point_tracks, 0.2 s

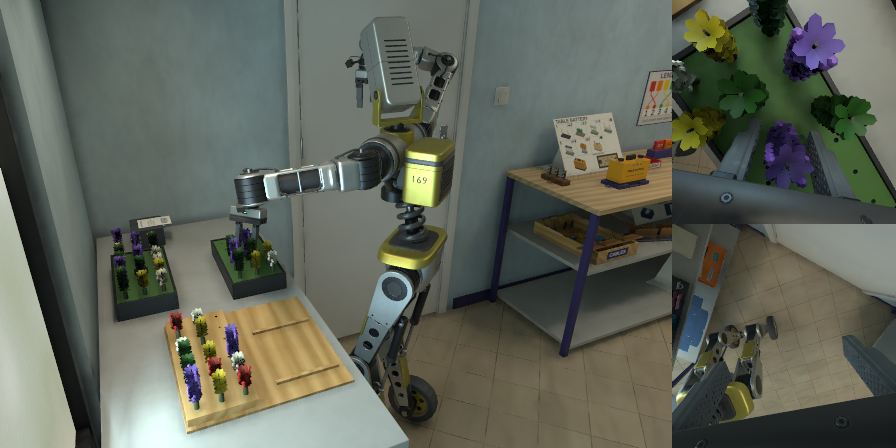R 115 -462 1902, 0 91 41, 45 -37 81, 110. L -288 65 1621, -10 98 18, -93 -15 33, 45. Base. Camera 839, 0 -91 -41
0: (366.2, 67.6, 1.852)
1: (358.3, 103.7, 1.849)
2: (372.1, 97.8, 1.955)
10: (247.8, 206.4, 1.599)
11: (236.7, 241.5, 1.631)
12: (254.2, 244.8, 1.610)
base: (0.000, 0.000, 0.000)

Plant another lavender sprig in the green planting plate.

10: (247.8, 206.2, 1.599)
11: (236.7, 241.3, 1.631)
12: (254.2, 244.7, 1.610)
